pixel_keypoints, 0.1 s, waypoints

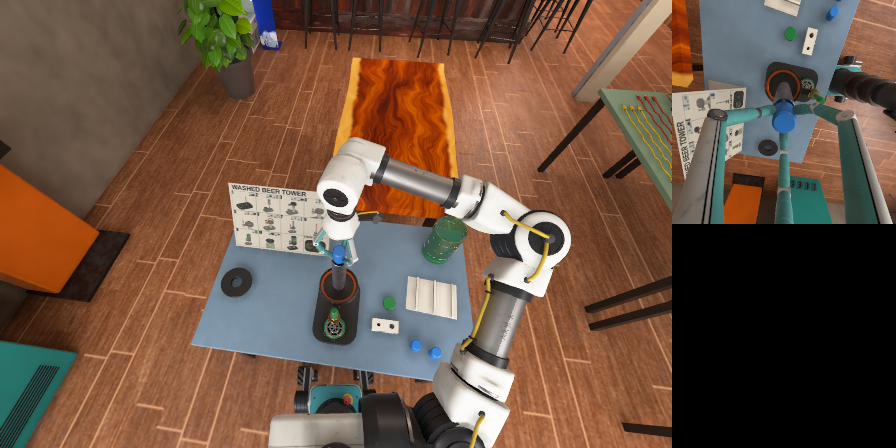R 10 80 747, 0 53 85, -44 76 -48, 30, tips 0 -20 199, 18 11 199, -20 11 199. Base. Camera 1113, 0 -53 -85

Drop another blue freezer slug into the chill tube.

R504511512506537506500553514t500514496i479488492m523489491 B500500500
